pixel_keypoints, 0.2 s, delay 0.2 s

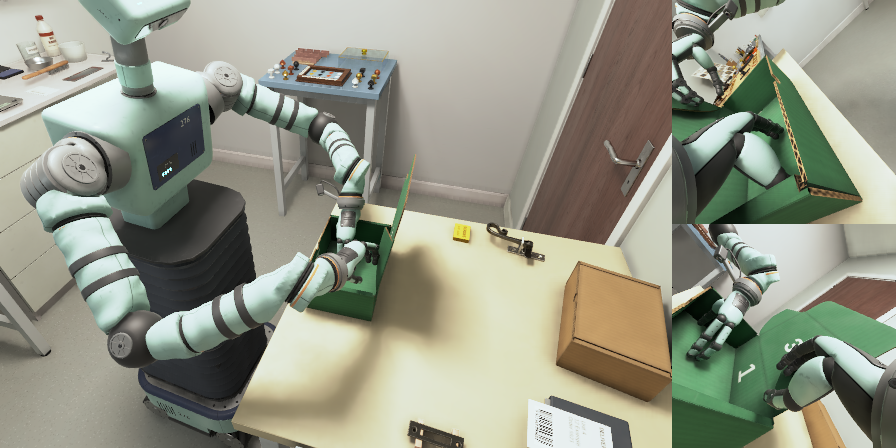R 56 89 775, 40 47 79, 52 -82 23, 31, tips 13 18 104, 18 61 105, 3 63 106. L 19 75 955, -1 79 62, 5 -62 79, 81, tips 13 6 103, 17 -89 104, 4 -89 105. Base. Camera 677, 1 -77 -63

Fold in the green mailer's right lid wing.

R489554445502602464513570465t500500500i500500500m500500499 L509492507507529504506569512t502500500i500500500m499495500 B500500500
